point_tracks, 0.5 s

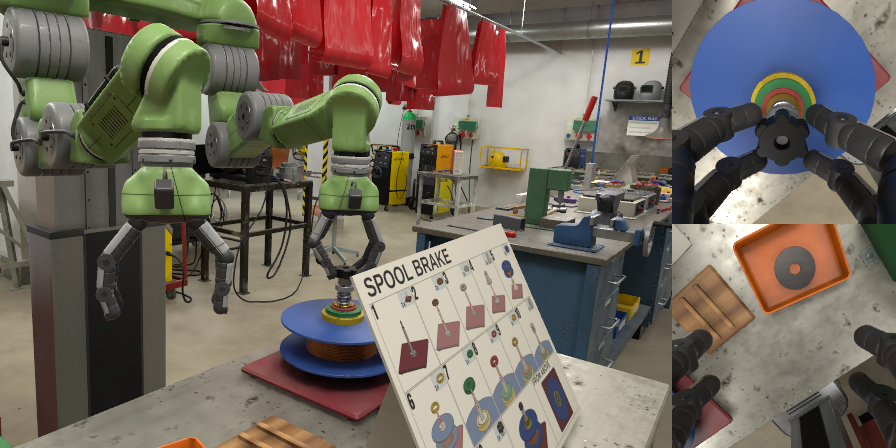R -187 85 611, -2 100 9, -96 0 -28, 96, tips 18 -56 147, 18 56 147, -18 56 147, -18 -56 146. L 14 71 869, -5 98 18, -100 -4 -7, 28, tips 19 22 145, 18 -23 146, -18 -20 145, -18 23 146. Base. Camera 1254, 5 -98 -18
0: (166.4, 191.8, 0.600)
1: (219.7, 297.6, 0.627)
2: (111.0, 302.0, 0.595)
3: (0.018, -0.056, 0.147)
4: (0.018, 0.056, 0.147)
5: (-0.018, 0.056, 0.147)
6: (-0.018, -0.056, 0.146)
10: (347.9, 192.3, 0.848)
11: (328.7, 267.1, 0.867)
12: (359.2, 268.1, 0.871)
13: (0.019, 0.022, 0.145)
14: (0.018, -0.023, 0.146)
15: (-0.018, -0.020, 0.145)
16: (-0.018, 0.023, 0.146)
base: (0.000, 0.000, 0.000)

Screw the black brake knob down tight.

0: (166.4, 191.8, 0.600)
1: (219.8, 297.6, 0.627)
2: (110.9, 302.0, 0.595)
3: (0.018, -0.056, 0.146)
5: (-0.018, 0.056, 0.146)
10: (347.9, 192.5, 0.848)
11: (330.7, 270.2, 0.851)
12: (356.9, 265.3, 0.888)
13: (0.019, 0.026, 0.146)
14: (0.018, -0.026, 0.147)
15: (-0.018, -0.026, 0.147)
16: (-0.018, 0.026, 0.147)
